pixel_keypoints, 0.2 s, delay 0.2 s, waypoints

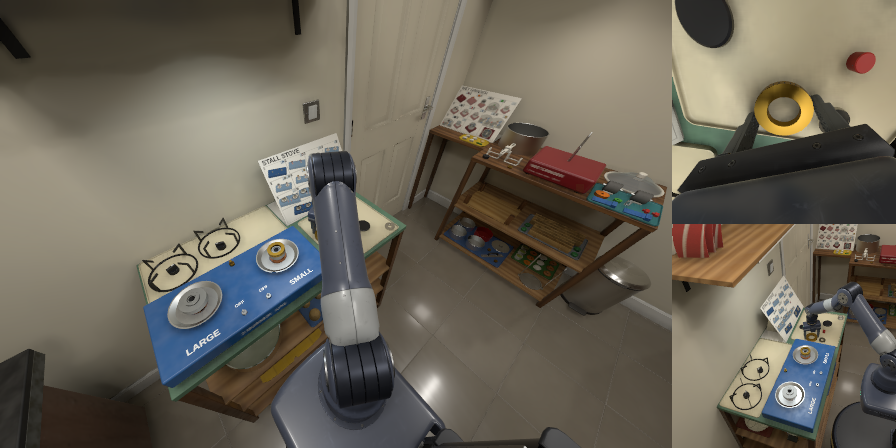R -53 40 963, 0 71 71, 93 26 -26, 77. Base. Camera 729, 0 -71 -71

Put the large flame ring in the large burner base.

R485479491478507490495514494 B500500500
